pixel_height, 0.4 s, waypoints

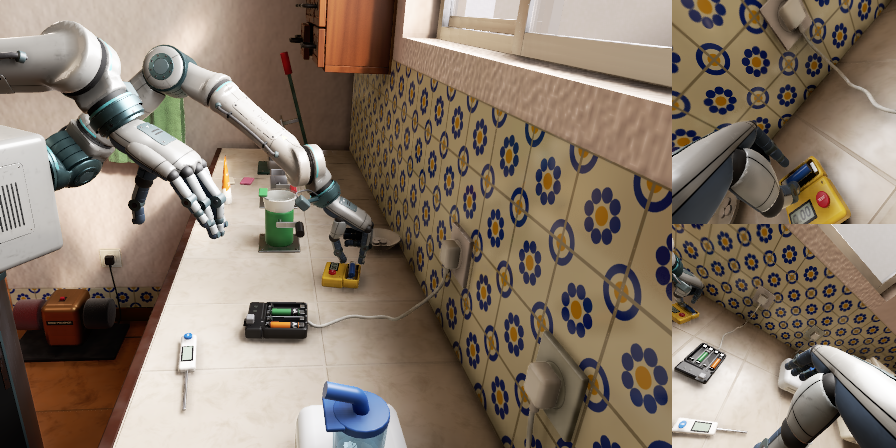R -194 267 623, 0 100 0, 99 0 -15, 93, tips 15 -10 122, 21 103 119, 4 105 123, -13 105 119, -28 101 98. L 58 481 958, 2 100 4, -100 1 9, 7, tips 15 -29 122, 16 -66 123, 6 -36 87, -9 -32 78, -18 -32 70. Camera 538, 2 39 92, 100 -5 0

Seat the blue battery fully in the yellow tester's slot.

R179218271 L350250058499499499493t500493499i500506499m500500500r500500500l501500500
